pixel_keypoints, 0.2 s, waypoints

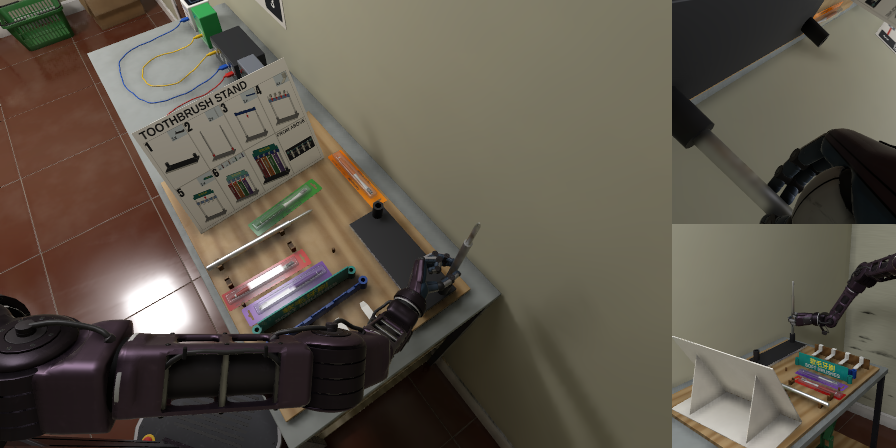R 244 93 794, 96 -24 14, -27 -78 56, 15, tips 12 24 104, 20 52 106, 5 51 105, -9 36 47, -18 35 43. Base. Camera 893, -4 -51 -86

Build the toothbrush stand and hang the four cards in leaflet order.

R554588495614584488602550502t500489500i500513500m500512500r500498502l500499502 B500500500
